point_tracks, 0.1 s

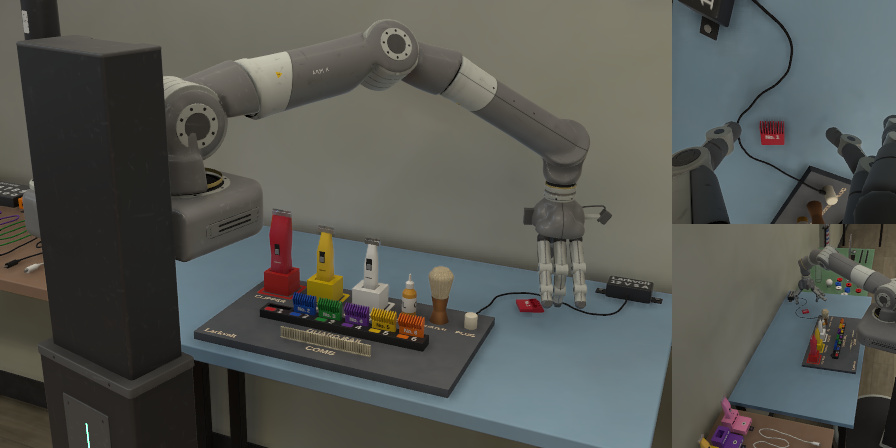R 431 114 1662, 0 94 33, -7 33 -94, 116, tips 0 -71 176, 30 124 157, 0 69 178, -30 122 159. Base. Camera 732, 0 -94 -33
0: (556.0, 223.5, 1.622)
1: (544.9, 267.0, 1.726)
2: (556.8, 294.2, 1.598)
3: (0.000, -0.071, 0.176)
4: (0.030, 0.124, 0.157)
5: (0.000, 0.069, 0.178)
6: (-0.030, 0.122, 0.159)
base: (0.000, 0.000, 0.000)

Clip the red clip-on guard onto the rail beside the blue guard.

0: (555.7, 223.4, 1.623)
1: (544.6, 267.1, 1.727)
2: (556.4, 294.0, 1.600)
3: (0.000, -0.070, 0.176)
5: (0.000, 0.068, 0.178)
6: (-0.030, 0.125, 0.157)
